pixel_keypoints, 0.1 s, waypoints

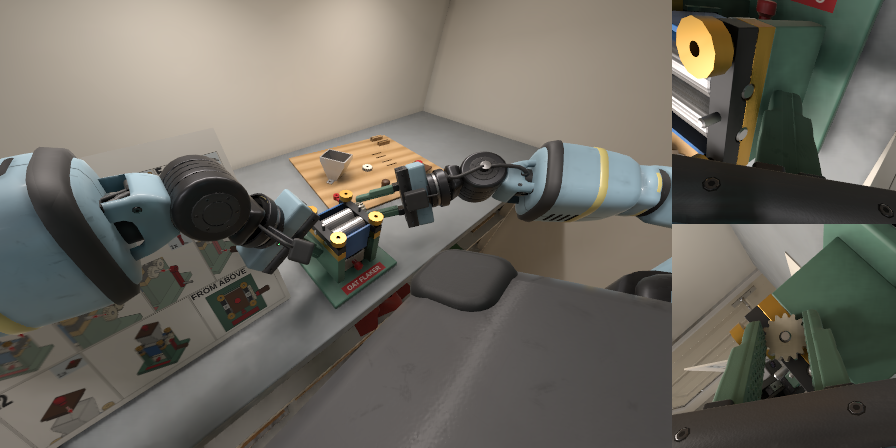R 57 -33 450, -94 23 25, 30 90 30, 28. L -38 46 400, 46 35 82, -65 76 4, 0. Base. Head -42 44. Camera 387, 0 -72 -69

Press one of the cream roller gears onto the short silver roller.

R589450500526467510528481491 L430501505473544502482528501 B500500500 E498500
